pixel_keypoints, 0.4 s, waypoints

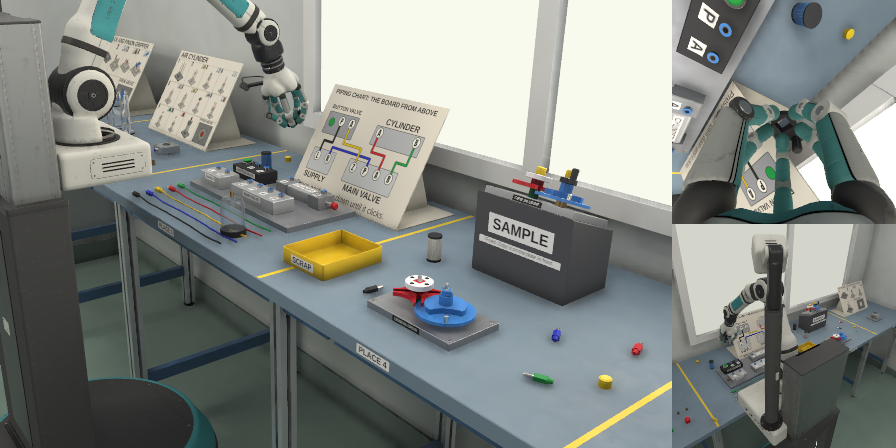R -121 -282 2006, 26 80 54, 87 -43 22, 27, tips 0 -22 146, 21 -6 147, 14 17 146, -14 16 146, -20 -6 146. Base. Camera 590, 1 -94 -34

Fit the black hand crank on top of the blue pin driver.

R452285455461352456472347450t500507497i483499492m487495494r514494494l515499493
